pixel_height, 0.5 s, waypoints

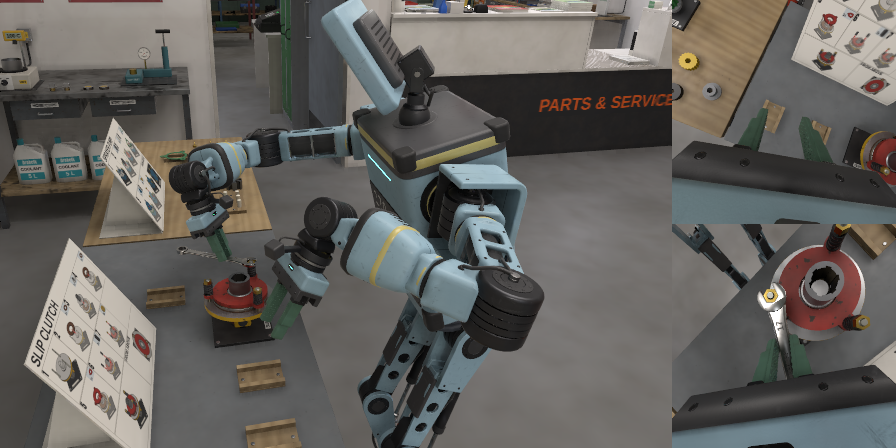R -262 707 1257, 35 93 -11, -29 0 -96, 18. L -96 601 829, -46 86 -22, -44 0 90, 45. Base. Camera 855, 1 44 90, 100 -2 0

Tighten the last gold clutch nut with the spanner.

R226251148500522500483 L273322254 B500500500
